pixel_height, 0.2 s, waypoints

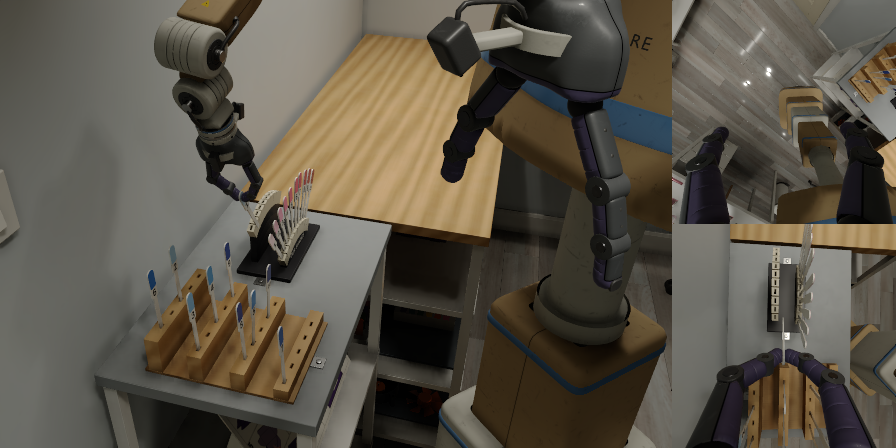R -151 569 963, 13 94 33, 96 -4 -28, 0, tips 0 -7 145, 0 6 146. L 131 233 379, 0 100 0, -50 0 87, 126, tips 0 75 146, 0 -74 147. Base. Camera 770, 1 54 84, 100 -2 0

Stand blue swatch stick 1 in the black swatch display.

R236194198500499502500t500514493i500479488 L521210536500500500500 B500500500
